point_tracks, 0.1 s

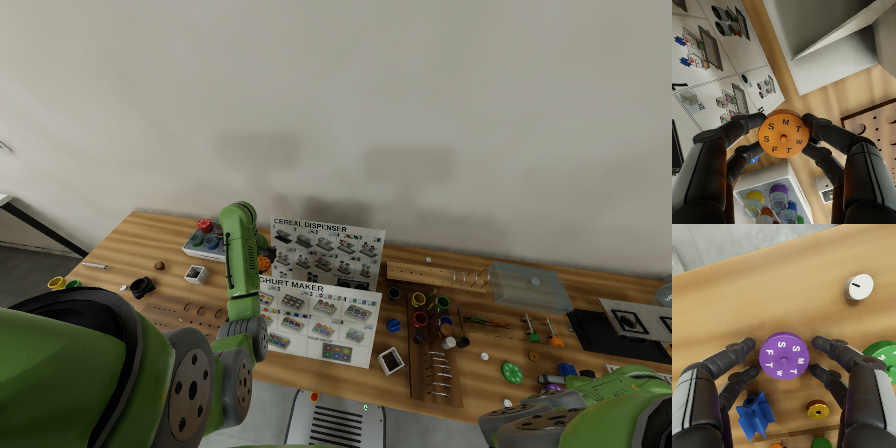R 682 525 687, 0 64 77, -93 -28 24, 62, tips 18 -39 147, 18 39 146, -18 39 146, -18 -39 147. L -265 143 802, 0 64 77, -56 64 -53, 38, tips 19 26 146, 18 -27 146, -18 -28 146, -18 28 146. Base. Camera 879, 0 -64 -77
0: (591.7, 392.0, 0.595)
1: (573.1, 400.4, 0.678)
2: (541.9, 388.0, 0.697)
3: (0.018, -0.039, 0.147)
4: (0.018, 0.039, 0.146)
5: (-0.018, 0.039, 0.146)
6: (-0.018, -0.039, 0.147)
10: (251.4, 243.9, 0.710)
11: (255.0, 269.0, 0.787)
12: (266.8, 257.2, 0.818)
13: (0.019, 0.026, 0.146)
14: (0.018, -0.027, 0.146)
15: (-0.018, -0.028, 0.146)
16: (-0.018, 0.028, 0.146)
base: (0.000, 0.000, 0.000)

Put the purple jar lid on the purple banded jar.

0: (591.0, 392.1, 0.596)
1: (571.4, 400.0, 0.680)
2: (542.5, 388.5, 0.698)
3: (0.018, -0.034, 0.147)
4: (0.018, 0.034, 0.147)
5: (-0.018, 0.034, 0.146)
6: (-0.018, -0.034, 0.147)
10: (251.5, 243.8, 0.710)
11: (256.7, 267.4, 0.791)
12: (265.5, 258.7, 0.814)
13: (0.018, -0.003, 0.132)
14: (0.023, 0.015, 0.125)
15: (-0.013, 0.014, 0.127)
16: (-0.013, -0.014, 0.125)
